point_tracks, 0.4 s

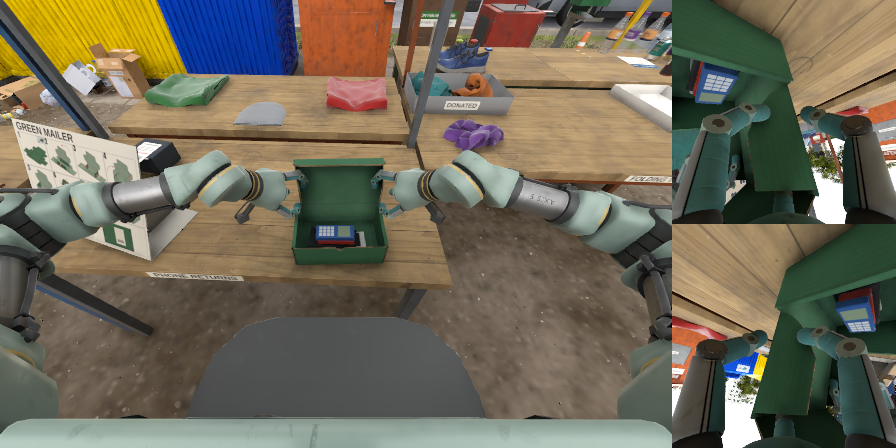R 124 -76 624, -41 -1 91, -88 26 -39, 44, tips 0 -30 147, 26 10 146, -27 17 147. L -105 -76 623, 41 0 91, -88 -27 40, 44, tips 0 30 147, 26 -12 146, -27 -17 147. Base. Head 0 50. Camera 1377, 0 -64 -77
0: (416.6, 187.5, 0.515)
1: (393.0, 190.8, 0.637)
2: (372.9, 196.1, 0.612)
3: (0.000, -0.030, 0.147)
4: (0.026, 0.010, 0.146)
5: (-0.027, 0.017, 0.147)
10: (261.8, 187.3, 0.514)
11: (284.0, 190.7, 0.636)
12: (304.2, 196.1, 0.610)
13: (0.000, 0.030, 0.147)
14: (0.026, -0.012, 0.146)
15: (-0.027, -0.017, 0.147)
base: (0.000, 0.000, 0.000)
head: (0.001, 0.872)

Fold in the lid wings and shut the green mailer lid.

0: (422.4, 185.2, 0.521)
1: (399.1, 186.5, 0.649)
2: (370.8, 199.6, 0.604)
3: (0.000, -0.047, 0.147)
4: (0.043, 0.042, 0.146)
5: (-0.042, 0.018, 0.147)
10: (255.4, 184.8, 0.520)
11: (277.4, 186.2, 0.648)
12: (306.1, 199.5, 0.602)
13: (0.000, 0.047, 0.147)
14: (0.043, -0.042, 0.145)
15: (-0.041, -0.019, 0.146)
